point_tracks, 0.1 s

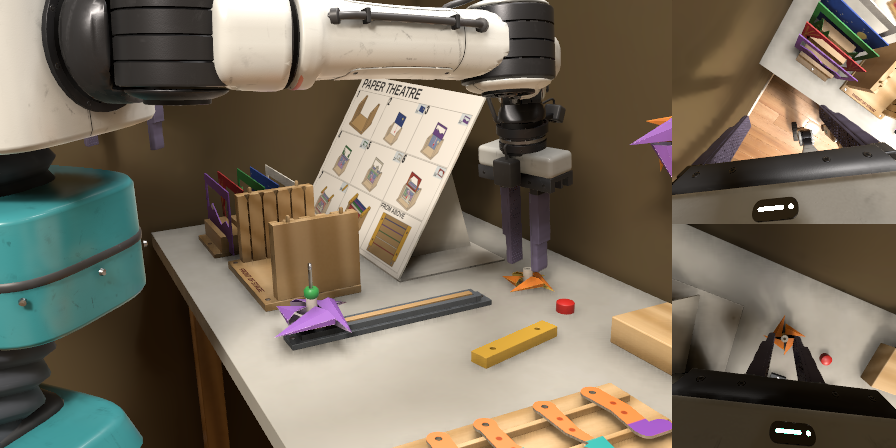R 278 49 1064, 12 93 35, 58 22 -78, 34. L -354 -140 1215, 4 95 30, 91 9 -41, 128. Base. Camera 416, -4 -95 -30
0: (523.1, 178.4, 1.021)
1: (511.4, 251.8, 1.085)
2: (540.6, 261.4, 1.043)
10: (112.4, 65.8, 1.180)
11: (157.9, 141.0, 1.185)
12: (88.0, 137.4, 1.246)
base: (0.000, 0.000, 0.000)

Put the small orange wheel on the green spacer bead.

0: (523.9, 185.8, 1.026)
1: (512.2, 258.4, 1.090)
2: (541.4, 268.3, 1.047)
